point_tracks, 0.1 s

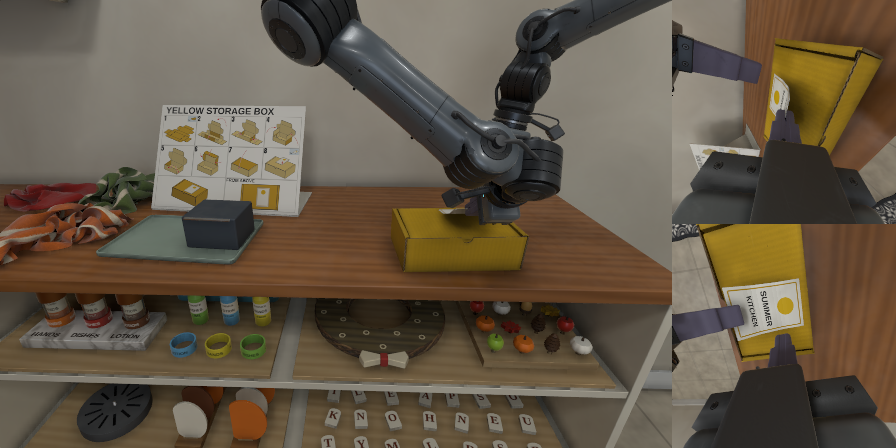R 314 -76 755, -19 92 35, -3 -36 93, 0. L 266 -29 700, -1 21 98, 1 98 -21, 0. Base. Camera 383, -1 -91 -41
0: (506.9, 128.0, 0.713)
1: (488.2, 187.5, 0.746)
2: (484.1, 185.0, 0.765)
10: (501.6, 189.1, 0.583)
11: (473.8, 213.1, 0.698)
12: (472.9, 202.9, 0.702)
base: (0.000, 0.000, 0.000)

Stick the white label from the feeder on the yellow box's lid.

0: (484.1, 134.8, 0.731)
1: (466.6, 193.0, 0.756)
2: (463.0, 190.9, 0.775)
10: (500.4, 199.7, 0.586)
11: (473.1, 222.1, 0.701)
12: (472.1, 211.8, 0.706)
